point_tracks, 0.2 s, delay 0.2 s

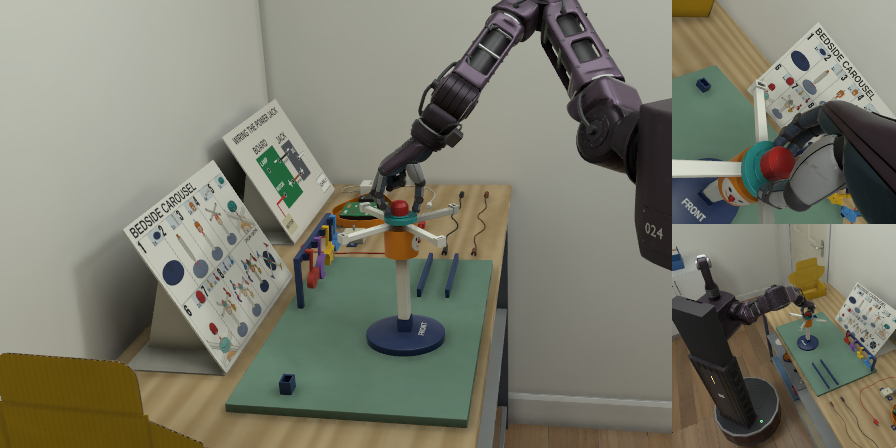R 109 -29 1460, 8 94 34, -99 5 9, 35, tips 13 15 105, 20 62 105, 5 63 106, -8 34 50, -19 34 44. Base. Camera 730, -7 -94 -34
0: (395.7, 136.3, 1.420)
1: (416.3, 204.9, 1.458)
2: (383.4, 206.7, 1.463)
3: (0.013, 0.015, 0.105)
4: (0.020, 0.062, 0.105)
5: (0.005, 0.063, 0.106)
6: (-0.008, 0.034, 0.050)
7: (-0.019, 0.034, 0.044)
base: (0.000, 0.000, 0.000)

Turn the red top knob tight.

0: (395.6, 134.9, 1.420)
1: (412.5, 200.9, 1.473)
2: (384.4, 208.0, 1.448)
3: (0.013, 0.014, 0.105)
4: (0.020, 0.063, 0.105)
5: (0.006, 0.064, 0.106)
6: (-0.008, 0.033, 0.054)
7: (-0.018, 0.033, 0.048)
